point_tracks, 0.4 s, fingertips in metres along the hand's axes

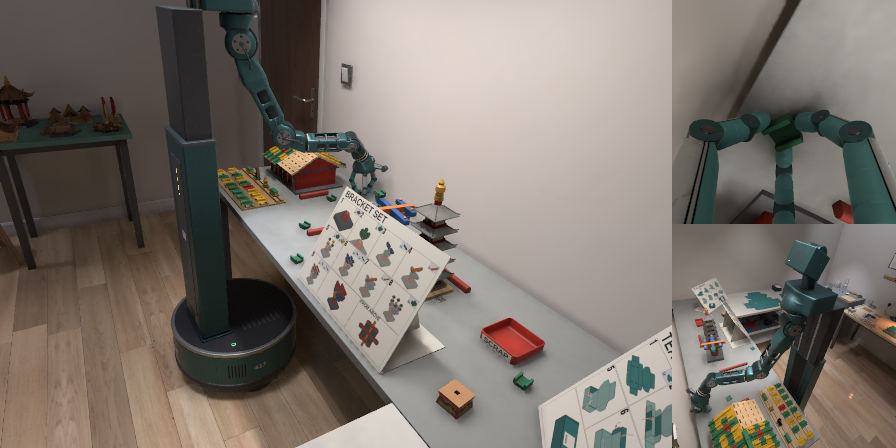R 114 -138 1856, 0 87 50, -84 27 -48, 31, tips 0 -25 152, 19 11 152, -21 12 153. Base. Camera 729, 5 -89 -45
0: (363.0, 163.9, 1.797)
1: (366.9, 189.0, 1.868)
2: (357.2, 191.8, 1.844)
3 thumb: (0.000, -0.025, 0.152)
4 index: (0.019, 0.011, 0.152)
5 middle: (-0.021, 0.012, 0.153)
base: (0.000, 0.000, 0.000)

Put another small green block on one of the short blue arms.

0: (363.4, 158.9, 1.784)
1: (365.9, 184.7, 1.852)
2: (358.9, 186.7, 1.835)
3 thumb: (0.000, -0.021, 0.151)
4 index: (0.018, 0.010, 0.150)
5 middle: (-0.016, 0.010, 0.150)
